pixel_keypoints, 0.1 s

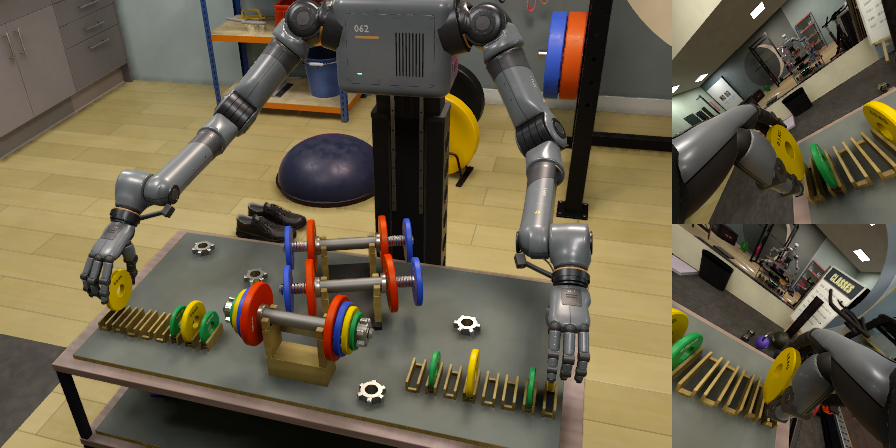R -469 135 1478, 0 94 34, -42 31 -85, 73, tips 15 5 123, 29 102 124, 6 87 124, -17 91 121. L 387 244 1207, -5 97 23, 20 -21 96, 72, tips 14 -3 125, 28 -100 125, 6 -83 124, -17 -92 121. Base. Camera 1727, -6 -85 -53

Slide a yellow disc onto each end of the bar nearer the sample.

R292500491310568488287588497t505530497i498475502m500498500r500498500 L709576505699658502705685514t505464497i498531501m500500500r500500500 B500500500
